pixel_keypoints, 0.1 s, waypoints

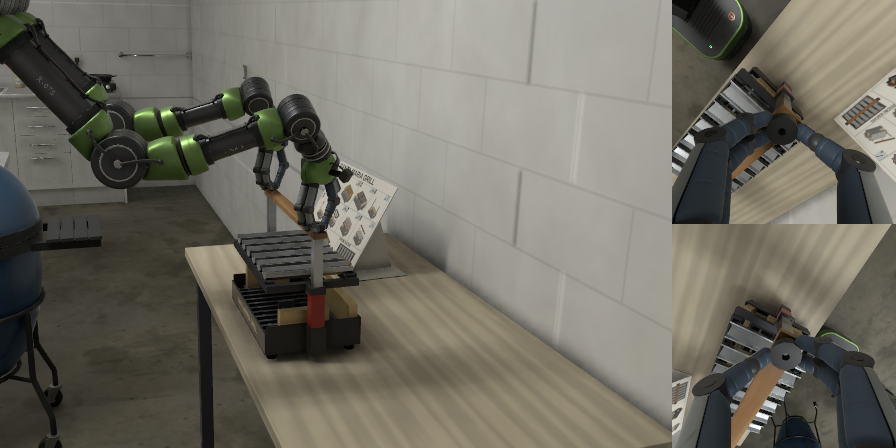R -37 -1 1588, -3 97 26, -62 18 -77, 24, tips 0 -20 144, 12 21 146, -12 20 146. L -162 -104 1948, -3 97 26, 51 -20 83, 23, tips 0 20 144, 12 -21 146, -12 -20 146. Base. Camera 728, 2 -96 -26

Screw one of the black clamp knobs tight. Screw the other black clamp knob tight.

R482411500487494496476498506t500501500i500499500m500499500 L436368499440436496432438503t500499500i500501500m500501500 B500500500
